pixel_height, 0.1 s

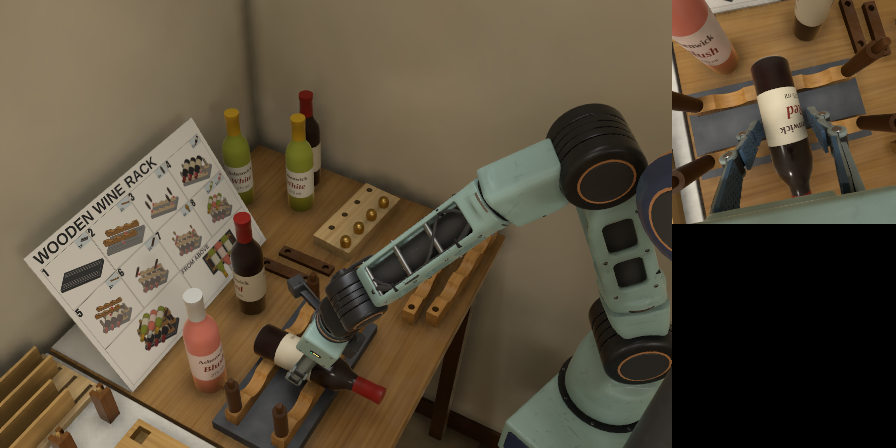R -43 990 679, -26 92 30, 48 -15 86, 69. Base. Camera 1070, 0 71 71, 100 0 0

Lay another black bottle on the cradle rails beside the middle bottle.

R307351095500500500500 B500500500
